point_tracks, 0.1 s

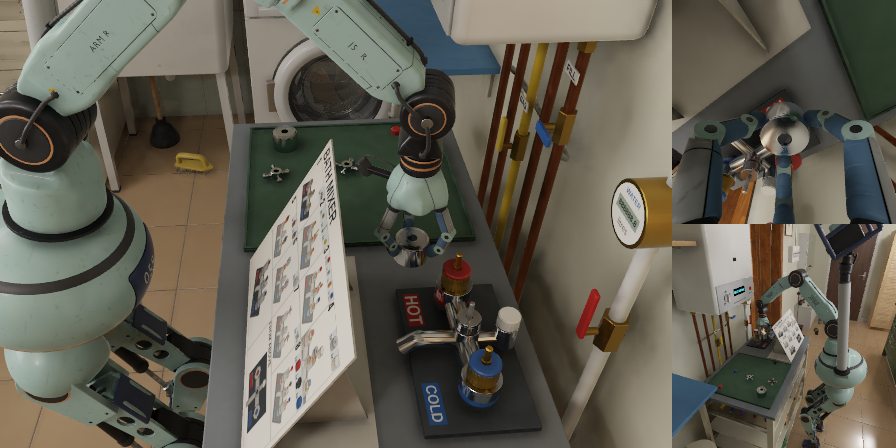R 120 28 1007, -1 74 67, 86 -34 38, 50, tips 0 -31 146, 29 16 146, -29 17 146. Base. Camera 827, 0 -75 -66
0: (417.3, 181.2, 0.927)
1: (392.0, 248.1, 0.994)
2: (427.7, 232.9, 1.021)
3: (0.000, -0.031, 0.146)
4: (0.029, 0.016, 0.146)
5: (-0.029, 0.017, 0.146)
base: (0.000, 0.000, 0.000)

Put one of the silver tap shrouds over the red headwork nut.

0: (439.1, 171.9, 0.889)
1: (419.9, 244.1, 0.953)
2: (440.3, 225.6, 0.984)
3: (0.000, -0.019, 0.142)
4: (0.013, 0.007, 0.140)
5: (-0.012, 0.007, 0.140)
